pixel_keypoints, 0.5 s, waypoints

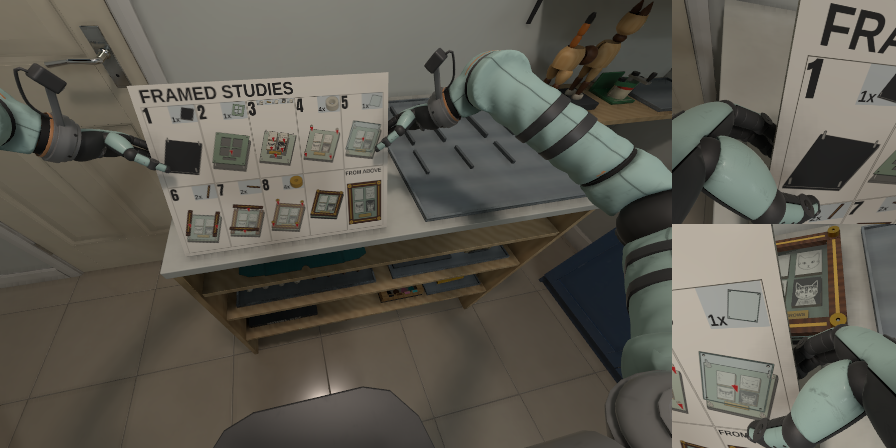R 81 -156 503, -78 59 23, -5 -42 91, 40, tips 12 13 105, 19 65 105, 6 65 105. L -293 -103 446, 81 37 46, 32 37 -87, 39, tips 12 -13 104, 20 -65 105, 5 -65 105. Base. Head -12 42. Camera 461, 4 -60 -80

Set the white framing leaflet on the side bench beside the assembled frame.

R603315507555382501547375511t500500500i501501500m500500500 L228356492312417487323407498t500501500i500500500m500500500 B500500500
